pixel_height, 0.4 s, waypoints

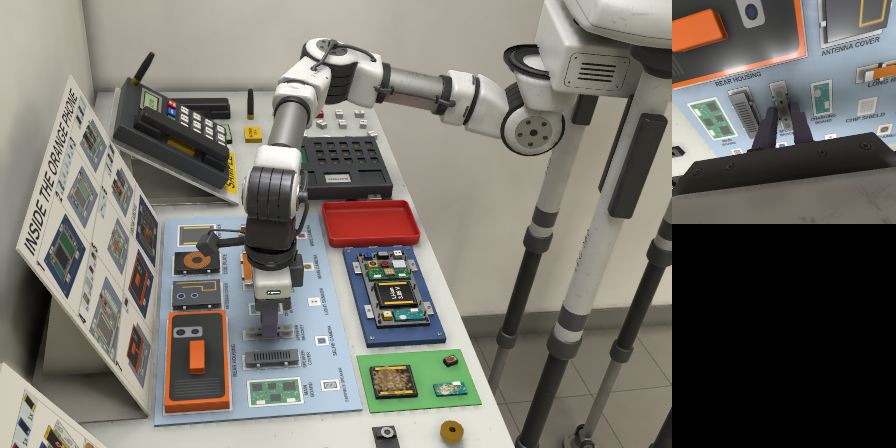R -45 749 786, 0 100 0, -15 0 99, 20. Base. Camera 777, 4 58 81, 100 -7 0

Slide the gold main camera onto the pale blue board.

R343268054 B500500500
